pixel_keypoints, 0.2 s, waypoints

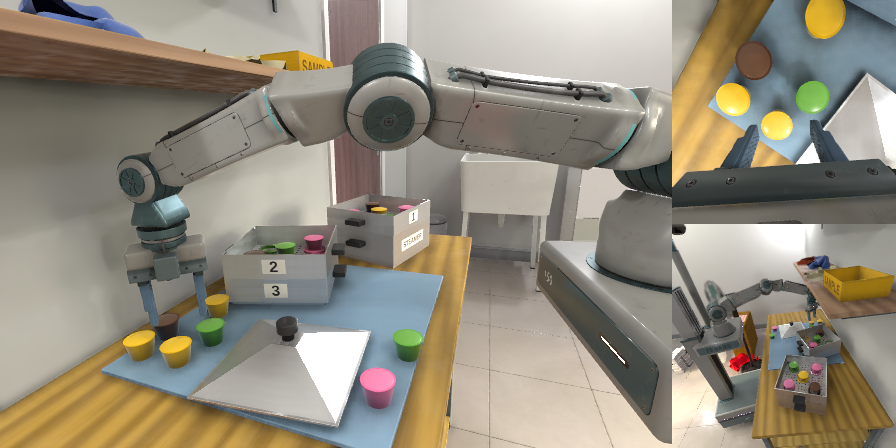R -258 144 606, 4 95 31, 93 -15 33, 63. Camera 382, -4 -96 -27

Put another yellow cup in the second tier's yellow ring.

R325546496310659489365642486
